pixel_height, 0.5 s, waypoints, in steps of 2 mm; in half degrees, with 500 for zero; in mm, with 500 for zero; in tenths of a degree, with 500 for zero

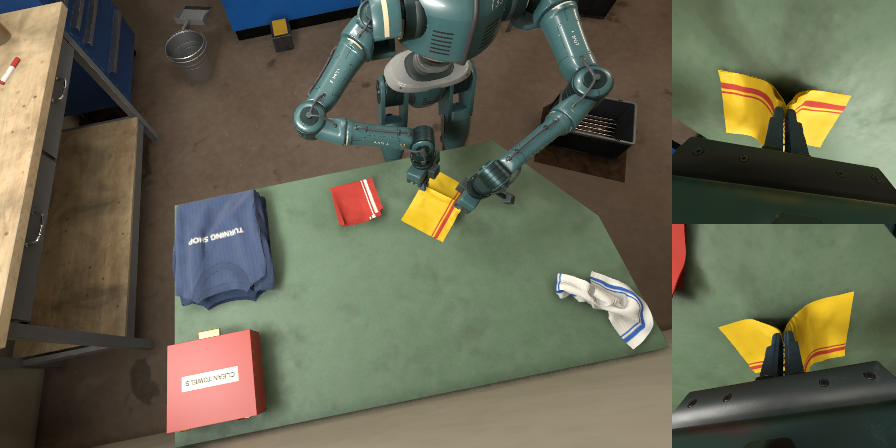R 200 974 528, 16 98 -12, 59 0 81, 4. L 300 972 460, -15 98 11, -59 0 -81, 4. Base. Camera 1843, -7 92 38, 100 8 0

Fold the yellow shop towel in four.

R425176465500498500502 L463193465500498500502 B500500500
